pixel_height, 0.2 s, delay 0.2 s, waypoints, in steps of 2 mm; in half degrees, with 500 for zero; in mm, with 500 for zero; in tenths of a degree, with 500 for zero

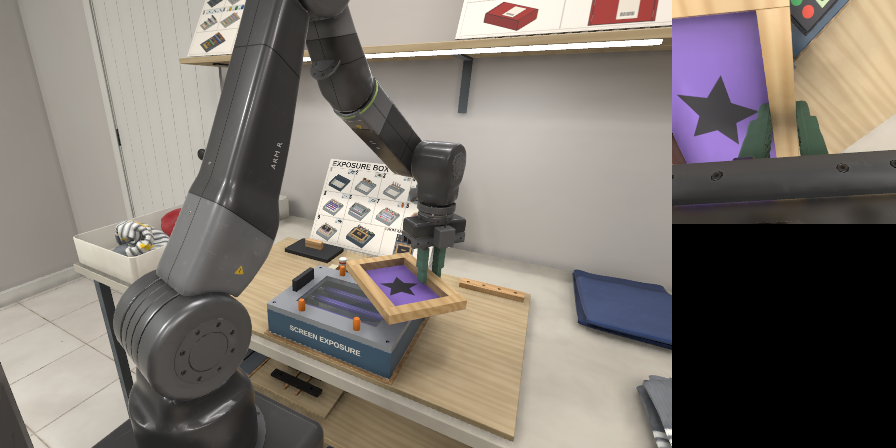R 187 341 637, 0 100 0, 95 0 31, 21. Base. Camera 1286, 0 34 94, 100 0 0

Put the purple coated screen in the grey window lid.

R401268473500467500490 B500500500
